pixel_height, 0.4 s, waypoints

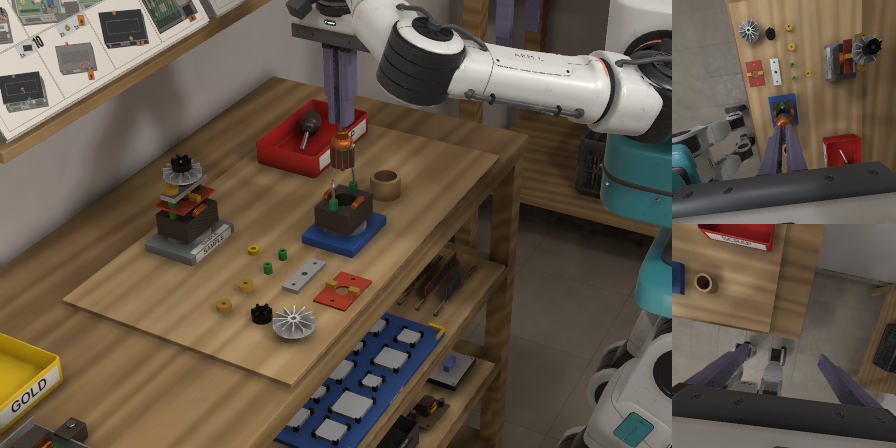R 283 750 1736, 0 100 0, 46 0 89, 128. L -11 741 1454, 0 100 0, -87 0 50, 7. Base. Camera 955, -1 54 84, 100 3 0

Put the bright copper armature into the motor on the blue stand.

R517037205 L341145162500500500493 B500500500
